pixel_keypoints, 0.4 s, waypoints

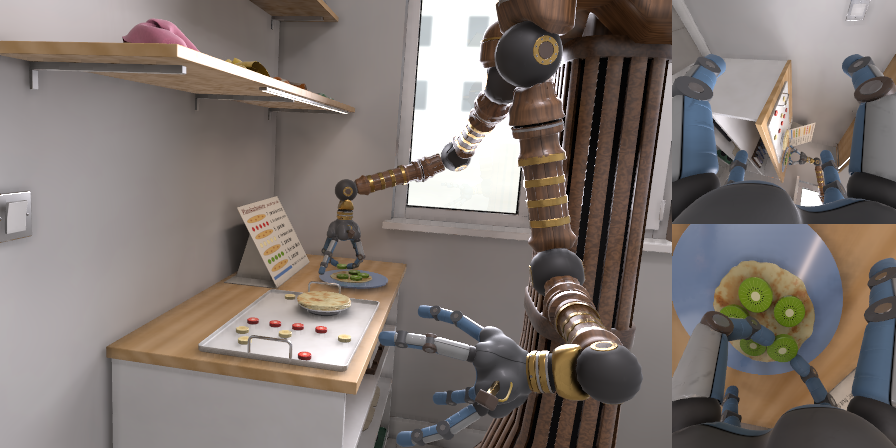R 22 158 2003, -5 99 15, -84 -12 53, 38, tips 0 -31 163, 134 0 167, 0 27 162, -134 0 167. L 133 240 892, -85 13 52, -48 -61 -63, 195, tips 0 110 179, 110 0 179, 0 -110 179, -110 0 179. Base. Camera 512, 5 -99 -16

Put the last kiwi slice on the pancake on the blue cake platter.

R507523501510573503499569501t500501500i500500500m500498499 L652718500553670500603758500m500500500 B500500500
